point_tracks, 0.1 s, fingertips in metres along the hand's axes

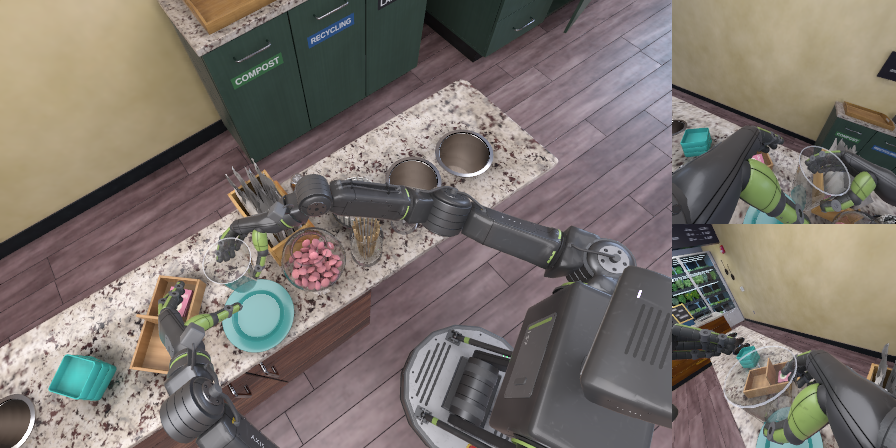R -202 85 814, -31 91 28, -89 -38 25, 67, tips 15 6 125, 21 90 126, 4 86 125, -12 84 122, -27 85 109. L -236 136 713, 28 -38 88, 95 26 -19, 96, tips 15 12 123, 21 -106 124, 4 -106 125, -13 -107 122, -28 -104 102. Camera 1019, -7 -41 -91
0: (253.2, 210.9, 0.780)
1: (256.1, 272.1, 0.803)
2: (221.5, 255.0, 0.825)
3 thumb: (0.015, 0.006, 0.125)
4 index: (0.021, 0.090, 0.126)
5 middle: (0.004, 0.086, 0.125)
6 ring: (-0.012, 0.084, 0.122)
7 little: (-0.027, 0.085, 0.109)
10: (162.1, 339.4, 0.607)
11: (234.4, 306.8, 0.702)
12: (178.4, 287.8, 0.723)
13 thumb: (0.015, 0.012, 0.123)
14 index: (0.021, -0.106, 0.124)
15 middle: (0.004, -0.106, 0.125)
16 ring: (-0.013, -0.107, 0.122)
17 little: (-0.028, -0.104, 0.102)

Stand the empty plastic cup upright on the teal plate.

0: (253.2, 210.9, 0.780)
1: (253.1, 270.6, 0.805)
2: (224.3, 256.4, 0.823)
3 thumb: (0.014, 0.016, 0.125)
4 index: (0.021, 0.084, 0.126)
5 middle: (0.004, 0.082, 0.124)
7 little: (-0.028, 0.085, 0.109)
10: (171.1, 325.3, 0.629)
11: (240.2, 295.9, 0.724)
12: (185.7, 278.0, 0.746)
